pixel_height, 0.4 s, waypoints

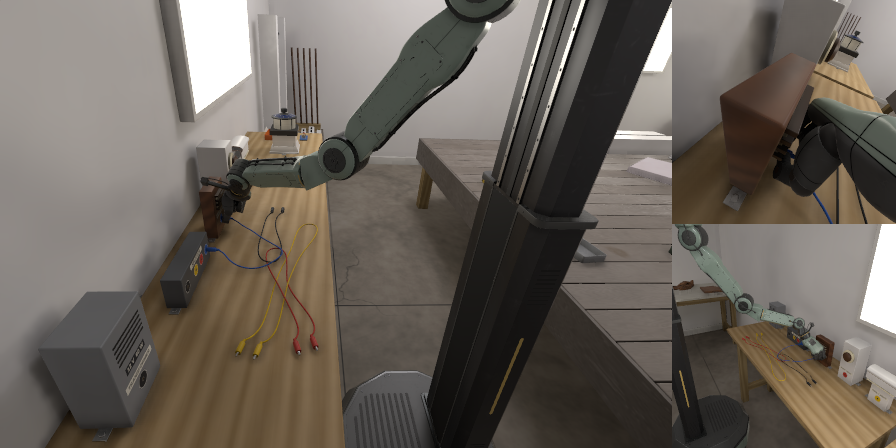R -352 590 1059, -29 96 -3, -11 0 99, 0, tips 22 43 129, 24 67 131, 8 54 75, -14 52 67. Base. Camera 627, 2 49 87, 100 -4 0

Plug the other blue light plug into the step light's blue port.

R222219039500499500500t504526483i506474480m500500500r500500500 B500500500
